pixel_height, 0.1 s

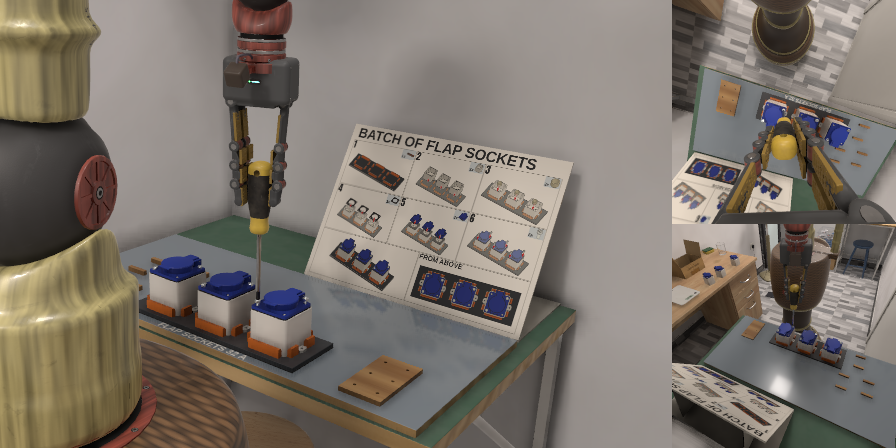R -91 305 1059, 0 100 0, -97 0 25, 31. Camera 559, 1 31 95, 100 -5 0

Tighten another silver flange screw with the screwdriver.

R259189253500558500491
